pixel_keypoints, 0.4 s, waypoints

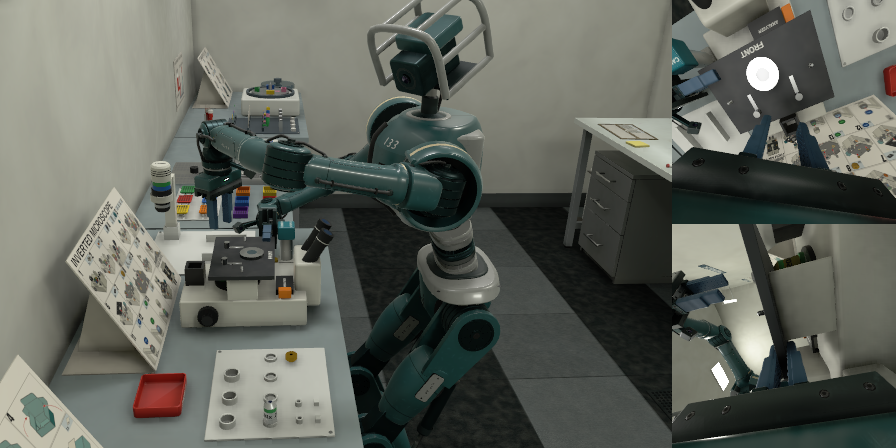R -177 45 1695, 6 39 -92, -3 92 39, 10. L -269 -8 1554, -2 92 40, -53 33 -78, 36. Base. Camera 847, 3 -92 -39

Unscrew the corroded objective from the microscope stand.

R432492498430514499430525496 L382421500 B500500500
